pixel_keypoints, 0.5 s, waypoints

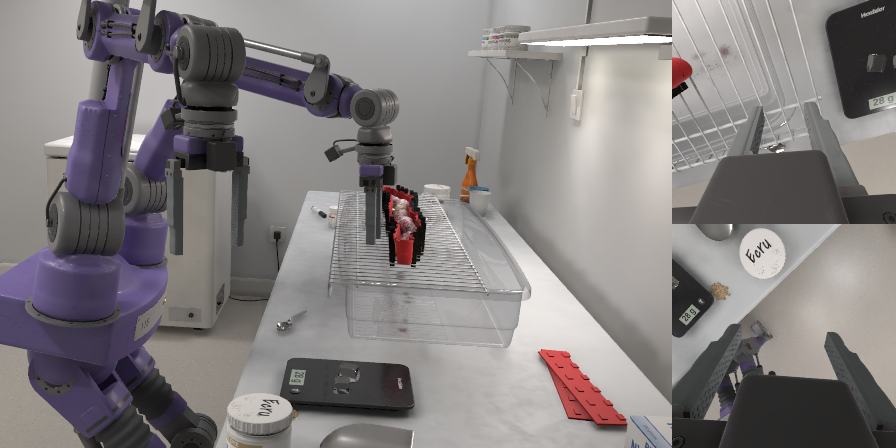R -168 22 961, -5 97 23, -76 11 -64, 80. L 71 21 1380, 0 97 22, -25 22 -94, 38. Camera 561, 6 -97 -23

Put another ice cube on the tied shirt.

R373388500 L526479405519588406527574409
